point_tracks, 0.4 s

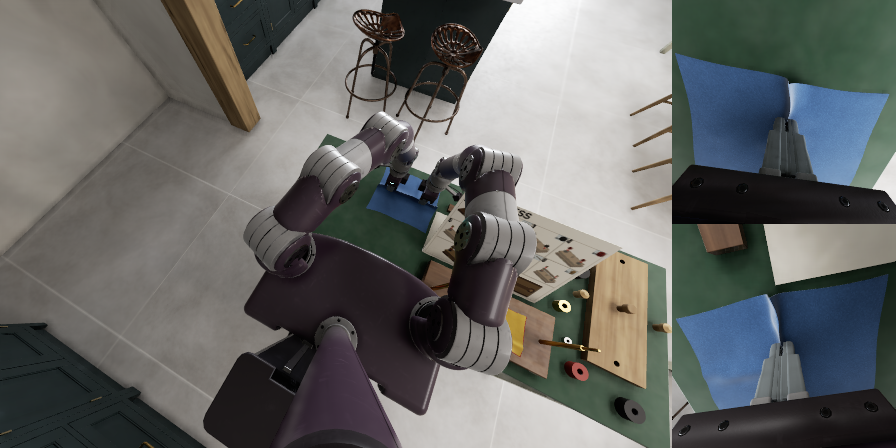R 358 -95 923, 0 36 93, -45 83 -32, 2. L 231 -153 945, 0 36 93, 45 -83 32, 2. Base. Camera 855, 0 -36 -93
0: (433.7, 184.8, 0.811)
1: (422.7, 197.8, 0.926)
2: (421.0, 202.1, 0.919)
10: (397.0, 170.3, 0.833)
11: (390.7, 184.7, 0.948)
12: (388.8, 188.7, 0.941)
base: (0.000, 0.000, 0.000)

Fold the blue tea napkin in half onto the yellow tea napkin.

0: (436.5, 175.7, 0.768)
1: (424.3, 191.0, 0.882)
2: (422.7, 195.0, 0.876)
10: (397.0, 161.1, 0.789)
11: (390.3, 177.6, 0.904)
12: (388.4, 181.4, 0.897)
